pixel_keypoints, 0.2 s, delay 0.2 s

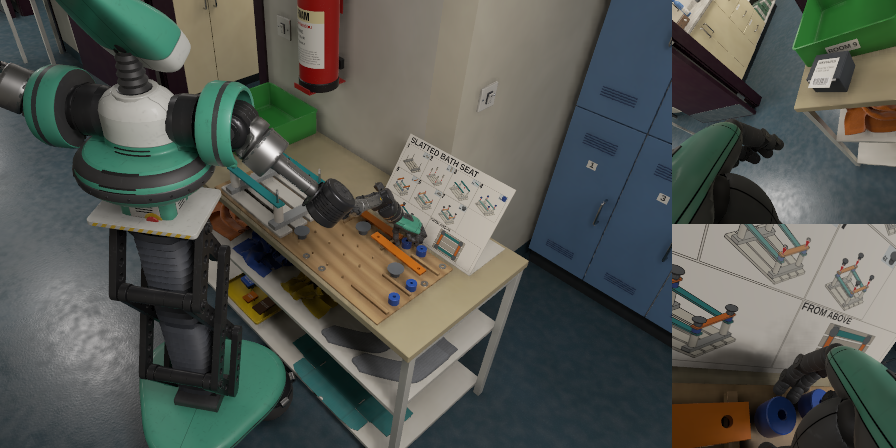R 231 58 1777, -2 77 64, 99 -9 14, 44, tips 15 17 124, 24 76 126, 6 77 125, -10 40 66, -21 39 59. L -768 -309 1719, -1 77 64, -17 63 -76, 96, tips 15 12 123, 21 -106 124, 4 -106 125, -13 -107 122, -28 -104 102. Base. Camera 1220, 2 -76 -65

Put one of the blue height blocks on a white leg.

R573482500565525501574524499t500514500i500485500m500486500r500501500l500501499 B500500500
